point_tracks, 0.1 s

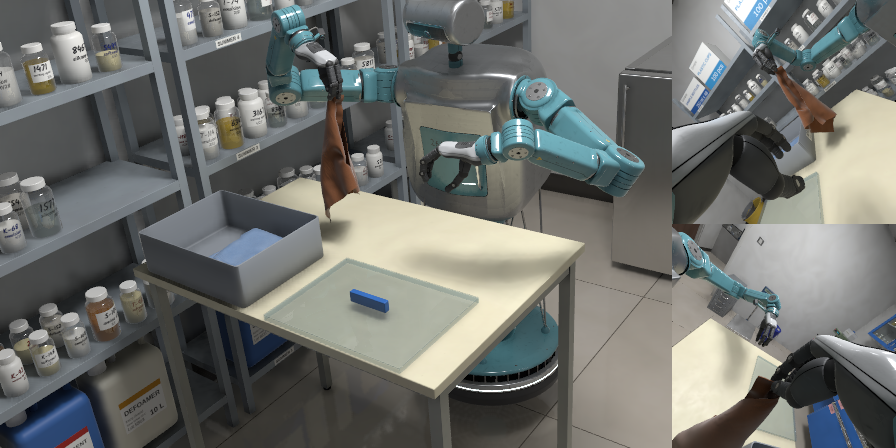R -8 -317 1935, 23 93 27, 52 12 -85, 0, tips 19 46 122, 24 54 125, 5 48 122. L 236 -98 1802, -34 72 60, 83 53 -16, 39, tips 15 -20 125, 22 -74 126, 4 -74 126. Base. Camera 953, -12 -89 -44
0: (320.4, 45.4, 1.902)
1: (329.8, 94.0, 1.943)
2: (333.9, 93.9, 1.926)
3: (0.019, 0.046, 0.122)
4: (0.024, 0.054, 0.125)
5: (0.005, 0.048, 0.122)
10: (461.0, 138.8, 1.730)
11: (449.1, 186.8, 1.797)
12: (427.0, 173.3, 1.807)
13: (0.015, -0.020, 0.125)
14: (0.022, -0.074, 0.126)
15: (0.004, -0.074, 0.126)
base: (0.000, 0.000, 0.000)

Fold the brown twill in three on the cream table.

0: (320.1, 45.6, 1.900)
1: (329.9, 94.2, 1.942)
2: (334.8, 93.8, 1.926)
3: (0.019, 0.066, 0.112)
4: (0.019, 0.035, 0.116)
5: (0.005, 0.045, 0.120)
10: (461.0, 138.8, 1.730)
11: (449.2, 186.8, 1.797)
12: (427.0, 173.3, 1.807)
